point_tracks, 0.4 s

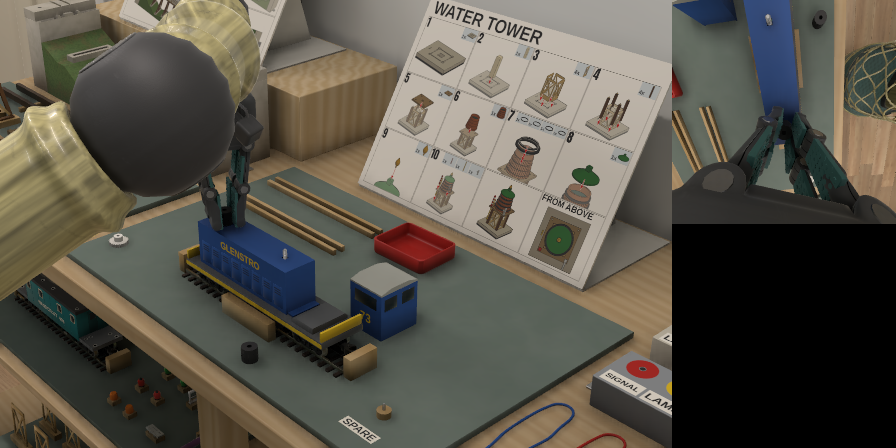R -135 -21 1358, 1 89 46, -96 15 -26, 14. Camera 734, -1 -89 -46
0: (217.2, 113.8, 1.303)
1: (237.1, 204.0, 1.363)
2: (209.4, 208.0, 1.354)

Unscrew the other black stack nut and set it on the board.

0: (216.8, 113.9, 1.303)
1: (226.9, 203.0, 1.366)
2: (219.0, 209.9, 1.349)
